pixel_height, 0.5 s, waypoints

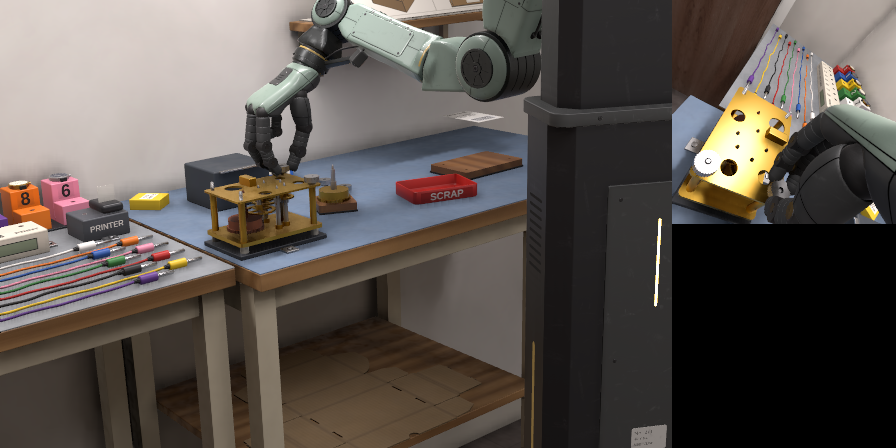R -107 396 1688, 0 100 0, -90 0 -44, 13, tips 21 39 147, 31 72 150, 7 70 149, -13 49 73. Base. Camera 510, -1 29 96, 100 4 0

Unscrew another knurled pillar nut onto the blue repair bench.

R281152130501465500487t500513496i499488496m500491496r500502495 B500500500
